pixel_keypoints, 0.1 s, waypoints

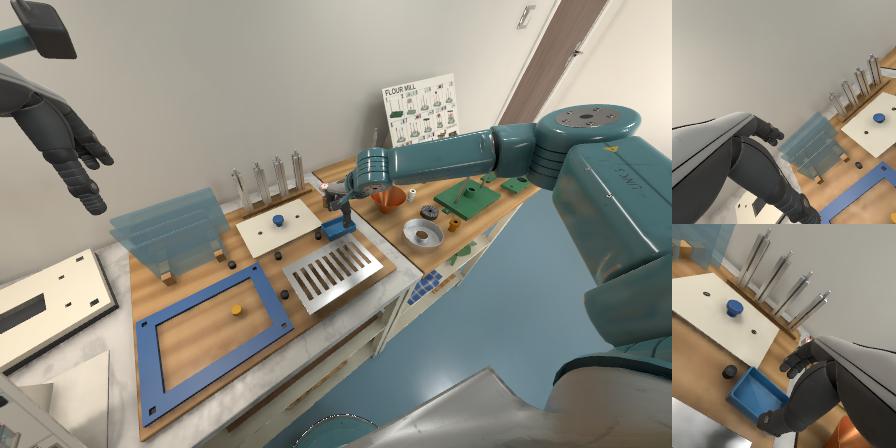R 8 -25 624, 0 70 72, -49 -63 61, 63, tips 15 8 125, 21 86 126, 4 86 125. L -299 -57 280, 0 70 72, 56 59 -58, 96, tips 15 12 123, 21 -106 124, 4 -106 125. Base. Head -22 46. Camera 503, 0 -70 -72

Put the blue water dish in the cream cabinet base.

R502439519508504522496479513t500501500i500499500m500498500 L155257497258468498263401498 E501500
